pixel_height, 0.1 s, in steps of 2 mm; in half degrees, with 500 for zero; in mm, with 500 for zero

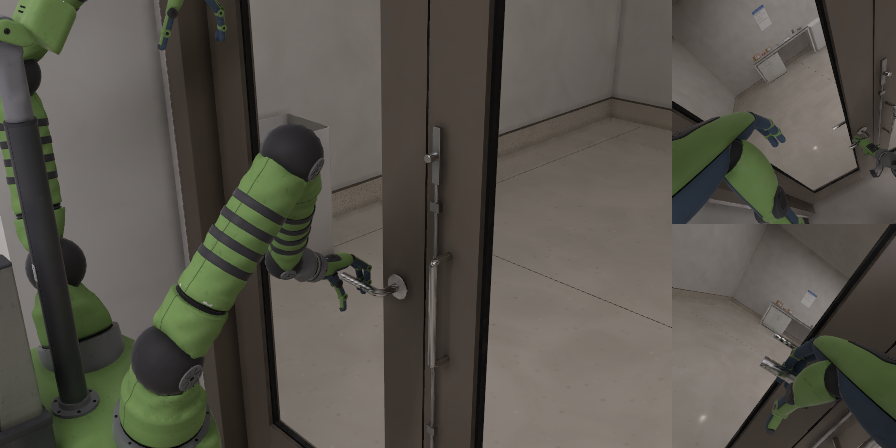R 5 895 1614, 31 91 26, 70 -40 59, 47, tips 15 11 147, 23 75 144, 7 71 144. L -310 317 1682, 0 100 0, -77 0 -64, 118, tips 15 27 141, 23 -110 144, 6 -110 144. Camera 1891, -1 40 91, 100 3 0

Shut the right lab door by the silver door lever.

R353293500500499499494t500500500i499490498m500499499 L190039787500500500500
